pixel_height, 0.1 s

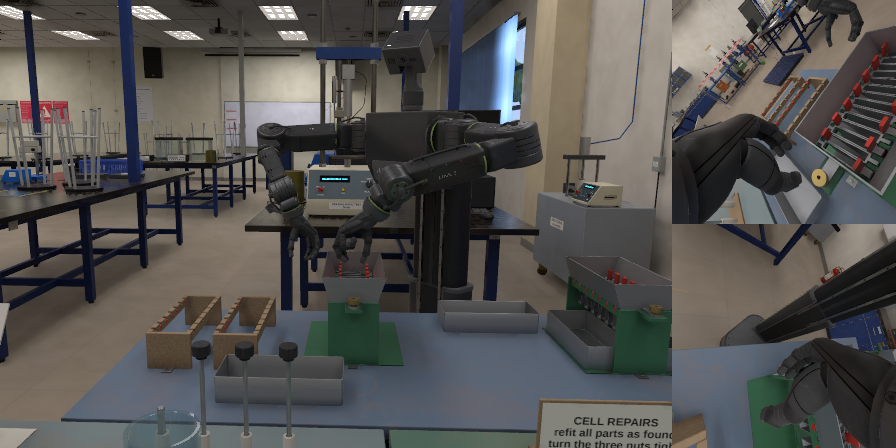R -101 361 1547, -10 94 -32, 79 27 55, 44, tips 13 6 105, 17 61 105, 3 64 105, -11 66 103, -23 64 92. L 44 284 1192, 0 100 0, 95 0 -32, 29, tips 13 -19 104, 20 -60 105, 5 -60 105, -8 -34 55, -18 -32 49. Base. Camera 562, 0 17 99, 100 -1 0

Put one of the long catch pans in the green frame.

R284266175503488518486t500512500i500497500m500496500r500492500l500497500 L353257278500500500499t500500500i500500500m500501500r500500500l500500500
